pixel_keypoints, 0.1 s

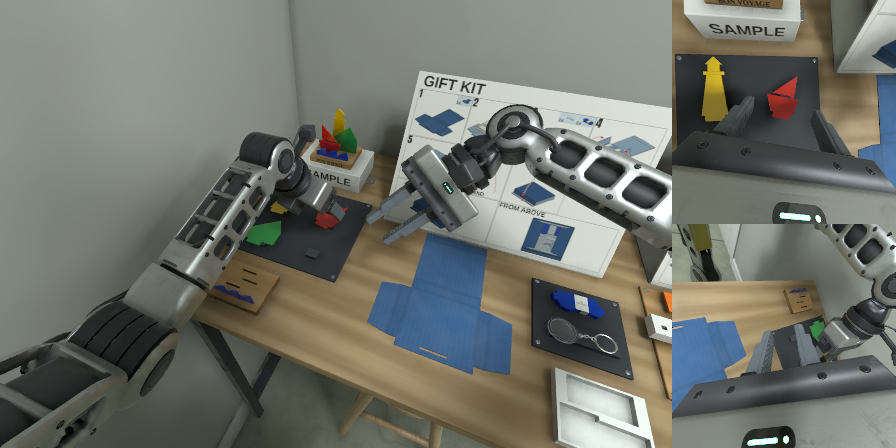R 70 4 490, -76 56 33, -63 -75 -19, 30. L -31 -38 656, 32 28 91, 81 42 -41, 80. Base. Head 0 46. Camera 517, 0 -69 -72

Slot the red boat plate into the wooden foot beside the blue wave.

R623422499563515496542479487 L463440527506489524468460521 B500500500 E500500
